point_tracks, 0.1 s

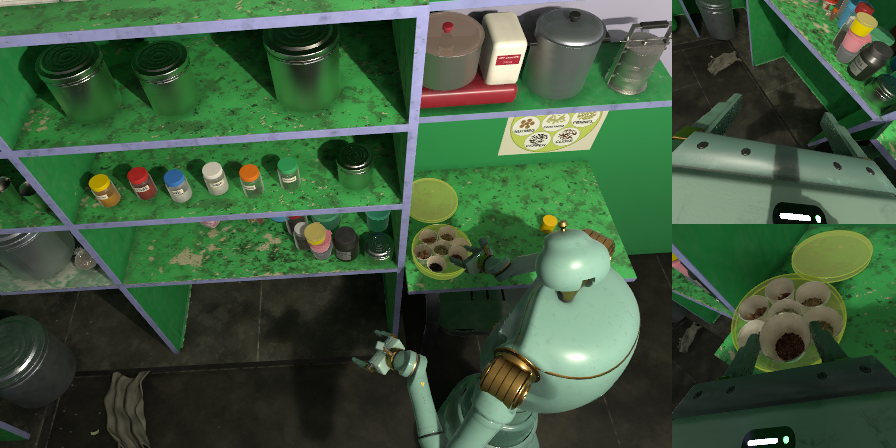R 466 113 1947, -49 -19 85, 78 -53 33, 70. L 103 404 1699, -60 -8 80, 64 -65 41, 110. Base. Camera 1800, -6 -57 -82
0: (482.2, 261.2, 1.845)
1: (450.4, 259.7, 1.932)
2: (467.1, 246.6, 1.962)
10: (391.4, 356.3, 1.604)
11: (378.4, 331.4, 1.726)
12: (354.1, 361.0, 1.673)
base: (0.000, 0.000, 0.000)

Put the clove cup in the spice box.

0: (480.5, 266.6, 1.875)
1: (449.8, 264.5, 1.963)
2: (465.1, 252.4, 1.991)
10: (391.4, 356.3, 1.604)
11: (378.4, 331.3, 1.726)
12: (354.1, 360.9, 1.673)
